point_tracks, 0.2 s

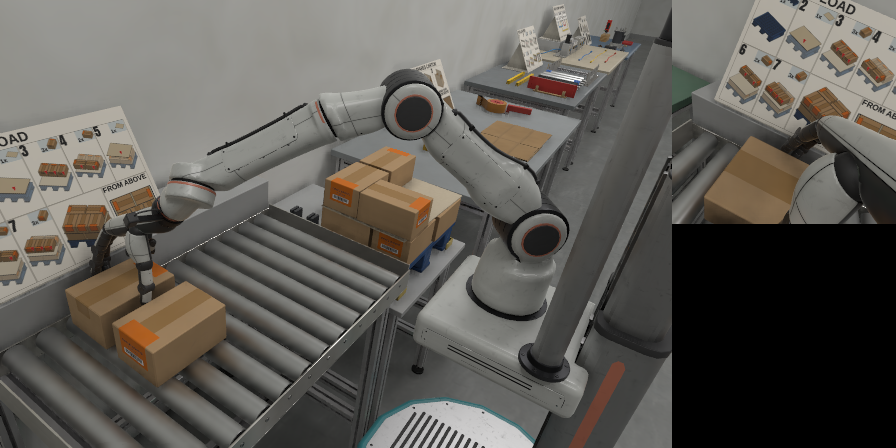R -442 120 1028, -24 91 33, -82 -37 44, 126, tips 22 -7 176, 34 140 178, 9 141 177, -14 57 94, -30 56 84. Base. Camera 816, 9 -86 -51
0: (127.8, 228.1, 0.989)
1: (144.7, 296.2, 0.995)
2: (100.7, 266.4, 1.060)
3: (0.022, -0.007, 0.176)
4: (0.034, 0.140, 0.178)
5: (0.009, 0.141, 0.177)
6: (-0.014, 0.057, 0.094)
7: (-0.030, 0.056, 0.084)
base: (0.000, 0.000, 0.000)

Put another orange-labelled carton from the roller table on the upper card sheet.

0: (128.0, 230.6, 0.991)
1: (143.3, 297.4, 1.000)
2: (102.2, 269.4, 1.061)
3: (0.022, -0.001, 0.176)
4: (0.034, 0.137, 0.178)
5: (0.009, 0.135, 0.177)
